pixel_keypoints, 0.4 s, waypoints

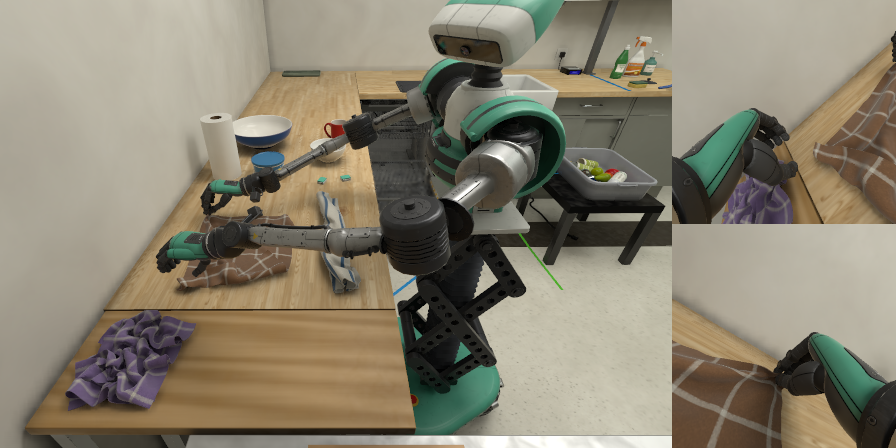R -405 -43 1127, -60 71 37, -80 -50 -34, 0, tips 13 41 125, 22 49 125, 4 51 127, -12 47 121, -28 49 109. L -341 96 810, -40 68 62, 88 48 4, 35, tips 15 -22 124, 21 -72 126, 4 -72 125, -12 -72 122, -28 -75 109. Base. Camera 1557, -1 -82 -57

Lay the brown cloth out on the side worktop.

R390436500375481500369476500t504522491i497490496m501491496l500500500 L359508499360568499342553499t500500500m500500500l499500500
